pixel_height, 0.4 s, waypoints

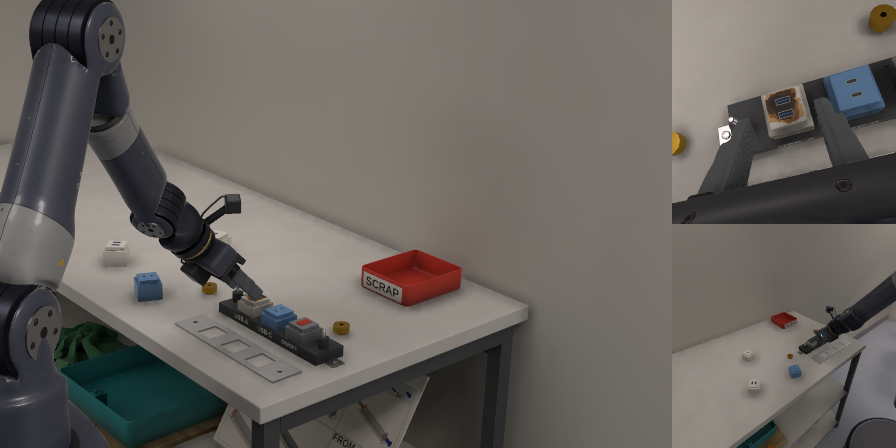R -130 705 1657, 52 72 45, 65 0 -76, 50. Base. Camera 772, 1 34 94, 100 -3 0

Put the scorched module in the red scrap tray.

R254300036500500500500 B500500500
